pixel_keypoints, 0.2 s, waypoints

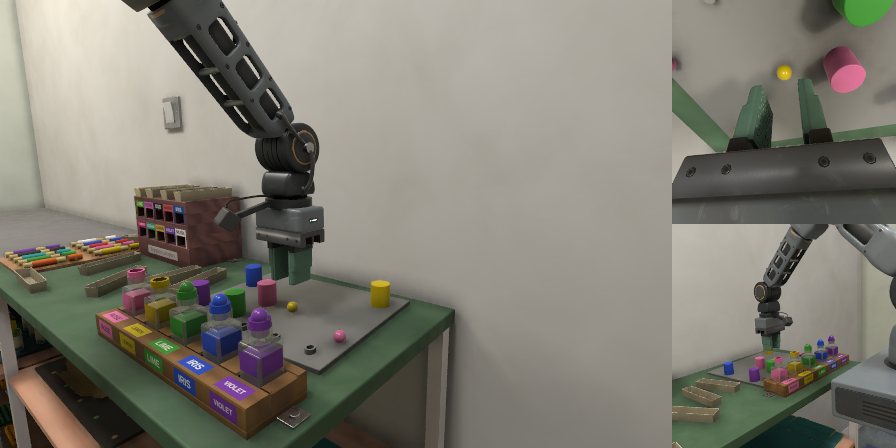R -70 75 591, 1 98 18, -79 -10 61, 27. Base. Camera 250, -1 -98 -18

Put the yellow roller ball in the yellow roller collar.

R453470505465589504445580505
